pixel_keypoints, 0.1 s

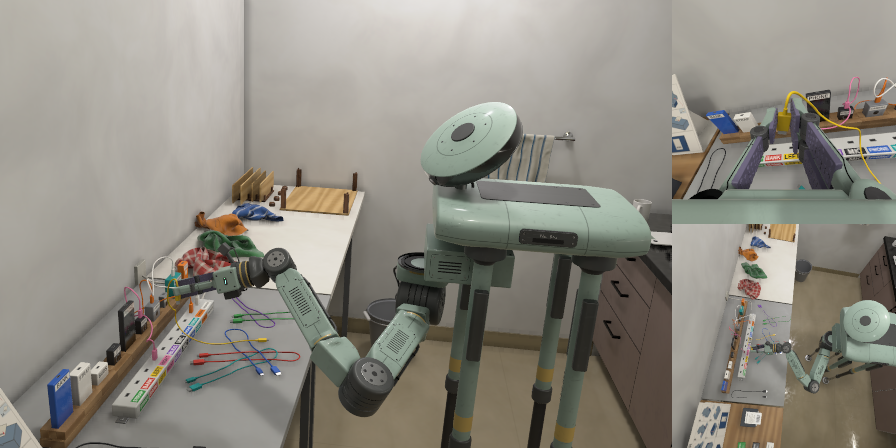R -370 158 1603, -97 23 11, 9 -9 99, 16. Base. Camera 1734, 4 -95 -31

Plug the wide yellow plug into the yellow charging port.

R391592500342608504345606494 B500500500
